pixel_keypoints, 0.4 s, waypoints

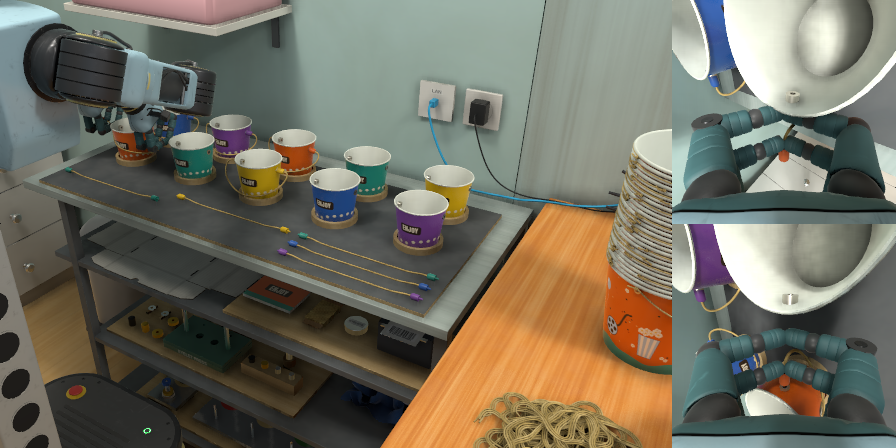R -424 -205 1626, 32 53 79, -40 83 -39, 0, tips 19 -5 110, 19 7 110, -19 7 109, -19 -7 109. L -577 -259 1701, 25 48 84, -39 85 -36, 0, tips 19 4 110, 19 -7 111, -19 -7 110, -19 7 110. Base. Camera 707, 1 -87 -50

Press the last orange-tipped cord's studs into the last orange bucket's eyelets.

R303327502331368502326382501t500504497i500494496m500496497r500504497 L253307500t500495497i500506496m500505497r500496497 B500500500
